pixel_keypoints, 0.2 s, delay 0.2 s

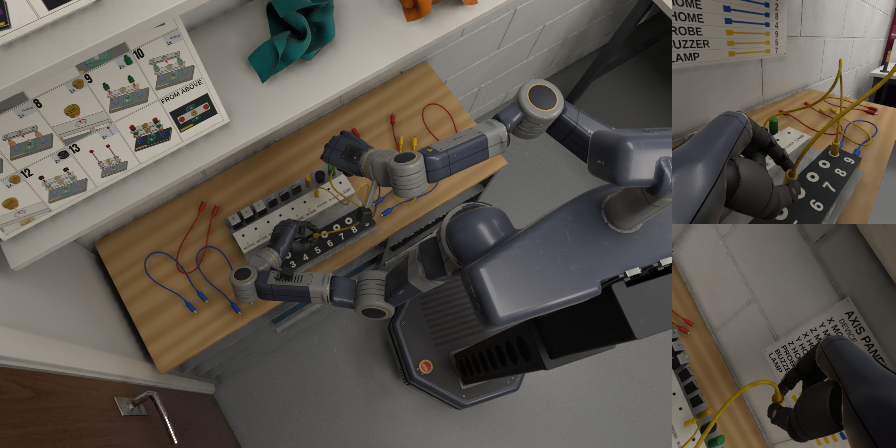R -2 -130 1185, -13 1 99, -86 -49 -11, 2, tips 15 35 124, 16 58 125, 7 45 63, -10 43 56, -22 41 51. L -57 28 1408, 68 1 74, -1 100 -1, 2, tips 15 -34 124, 18 -57 125, 7 -45 63, -10 -41 57, -22 -41 52. Base. Camera 1444, 1 -32 -95

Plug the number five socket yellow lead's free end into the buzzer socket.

R522380530512417520507412522t502517494i503483494m500500500r500500500l500500500 L439505486474514487474506488t503484495i501516494m500500500r500498499l500500500 B500500500
